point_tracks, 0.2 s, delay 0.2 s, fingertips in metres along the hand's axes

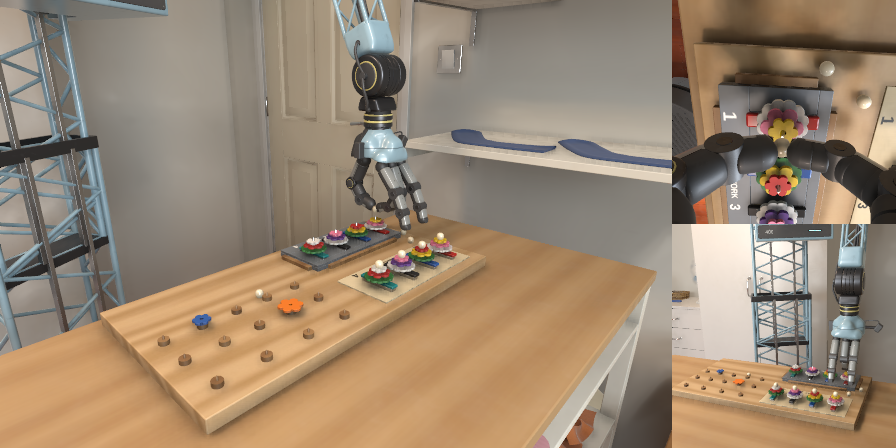R 88 -33 980, 1 95 33, 71 22 -67, 6, tips 0 -17 158, 30 100 173, 0 12 160, -30 101 173. Camera 373, -1 -95 -32
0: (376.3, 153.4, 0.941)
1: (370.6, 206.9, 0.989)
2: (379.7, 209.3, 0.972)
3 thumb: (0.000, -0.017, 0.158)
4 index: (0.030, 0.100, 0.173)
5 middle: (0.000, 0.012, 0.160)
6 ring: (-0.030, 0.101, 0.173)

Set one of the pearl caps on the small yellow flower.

0: (376.3, 155.1, 0.944)
1: (371.7, 208.7, 0.989)
2: (378.7, 210.6, 0.975)
3 thumb: (0.000, -0.014, 0.157)
4 index: (0.030, 0.101, 0.173)
5 middle: (0.000, 0.008, 0.158)
6 ring: (-0.030, 0.100, 0.173)
